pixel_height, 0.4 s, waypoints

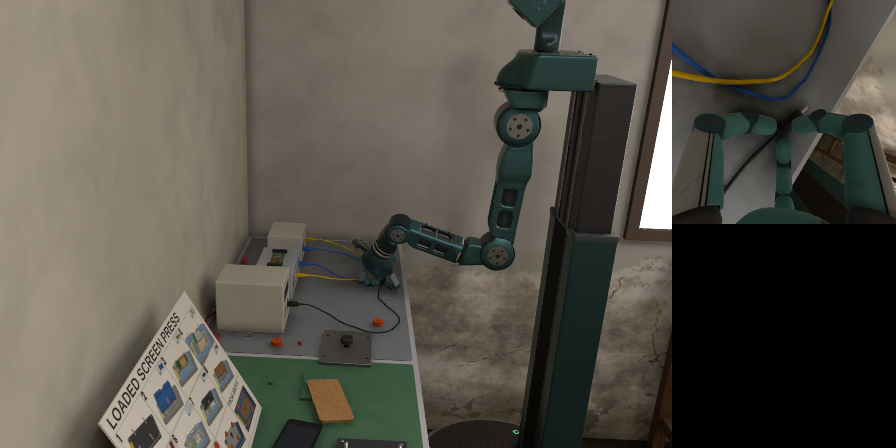R 160 784 1753, 17 83 53, 95 -28 13, 20, tips 0 -18 137, 16 9 137, -16 9 136. Base. Camera 791, 1 33 95, 100 -3 0

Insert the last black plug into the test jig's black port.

R381282005500501500489t500506500i495497500m504498500 B500500501
